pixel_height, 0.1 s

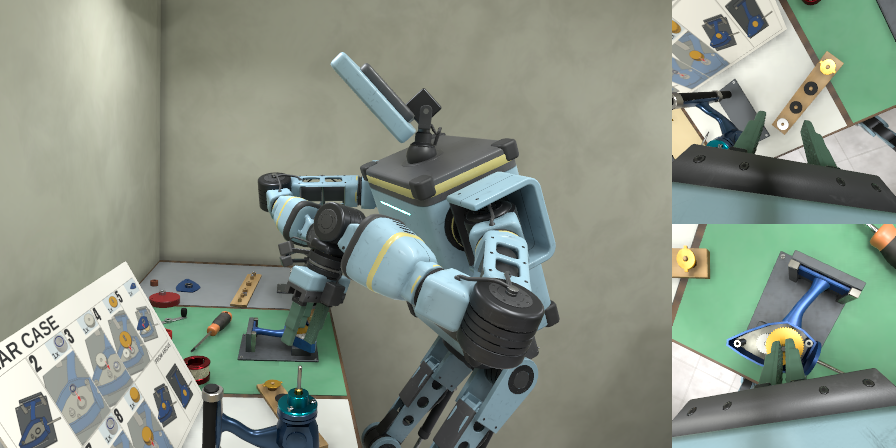R -54 473 1163, -23 95 -22, -69 0 73, 6. L -36 372 847, -27 96 -10, 61 25 75, 50. Base. Camera 540, 1 19 98, 100 -7 0

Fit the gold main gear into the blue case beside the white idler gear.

R298325055501505499494 L299336167
